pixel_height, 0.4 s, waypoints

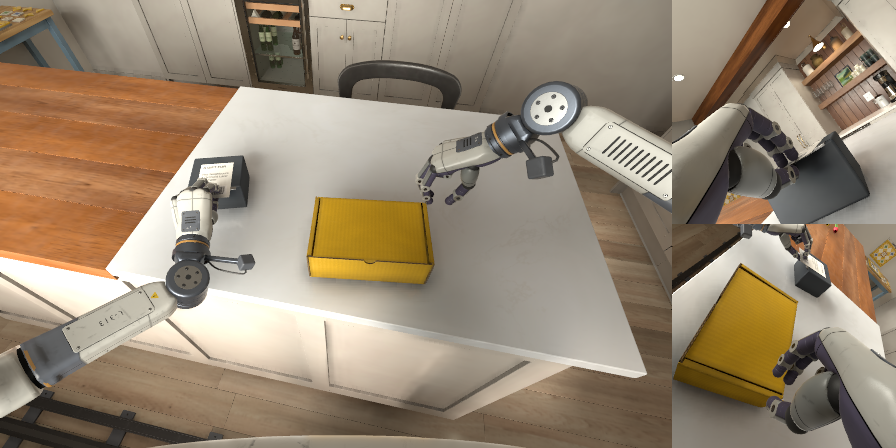R 199 447 414, -1 100 0, -97 -1 24, 21, tips 16 30 124, 24 66 125, 6 65 125, -10 40 66, -21 39 59. L -271 515 483, -9 50 86, 6 87 -49, 3, tips 15 -38 125, 24 -56 125, 7 -56 126, -10 -40 66, -21 -39 60. Base. Head 0 52. Camera 593, 0 79 62, 100 0 0

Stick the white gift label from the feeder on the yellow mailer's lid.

R439197146500500500502t500498500i500499501m500501500r500500501l500500501 L212192083500500500497t501487495i499506499m499509496r500500495l500500497 B500500500
